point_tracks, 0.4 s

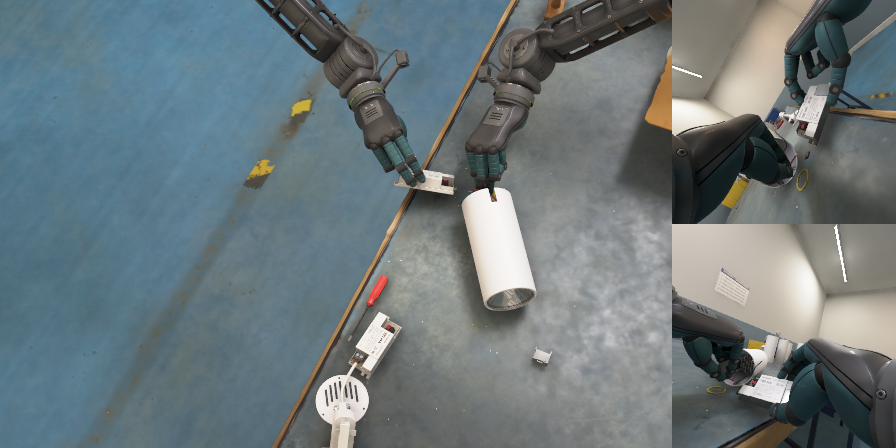R 129 -84 1544, 51 83 25, -7 33 -94, 34, tips 16 22 124, 24 71 125, 7 71 125, -10 43 56. L 246 -59 1531, 8 92 39, 65 -35 68, 0, tips 16 -42 125, 17 -52 126, 6 -44 68, -10 -41 61. Base. Camera 1352, -8 -49 -87
0: (377.5, 109.5, 1.514)
1: (413.4, 167.4, 1.570)
2: (413.8, 176.6, 1.519)
3: (0.016, 0.022, 0.124)
4: (0.024, 0.071, 0.125)
5: (0.007, 0.071, 0.125)
6: (-0.010, 0.043, 0.056)
10: (484.2, 116.2, 1.485)
11: (489.1, 185.0, 1.538)
12: (482.5, 189.0, 1.525)
13: (0.016, -0.042, 0.125)
14: (0.017, -0.052, 0.126)
15: (0.006, -0.044, 0.068)
16: (-0.010, -0.041, 0.061)
base: (0.000, 0.000, 0.000)

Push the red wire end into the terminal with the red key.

0: (389.5, 114.3, 1.520)
1: (426.6, 173.3, 1.565)
2: (427.3, 179.0, 1.527)
3: (0.019, 0.051, 0.115)
4: (0.022, 0.056, 0.121)
5: (0.006, 0.059, 0.121)
10: (496.6, 117.5, 1.483)
11: (489.6, 186.5, 1.539)
12: (483.2, 189.5, 1.524)
13: (0.015, -0.046, 0.123)
14: (0.017, -0.046, 0.124)
15: (0.006, -0.044, 0.067)
